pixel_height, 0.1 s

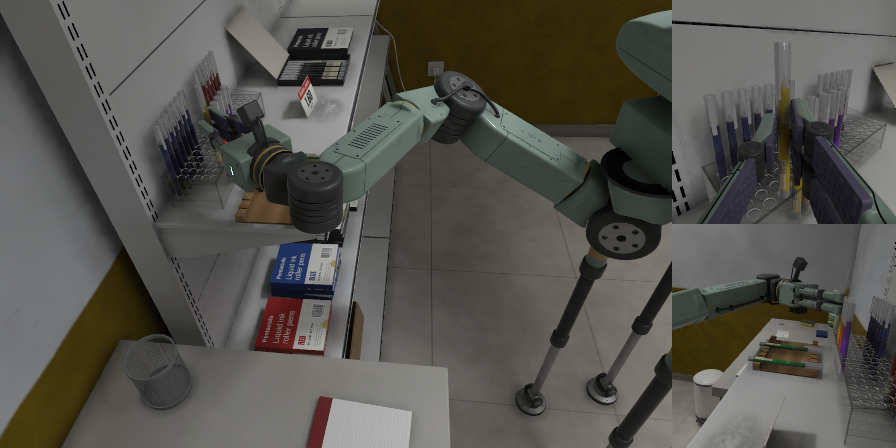R -214 368 635, -66 0 75, 75 1 66, 10. Base. Camera 728, -5 68 74, 100 7 0

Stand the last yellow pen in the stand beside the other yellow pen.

R213129354500500500497 B500500500
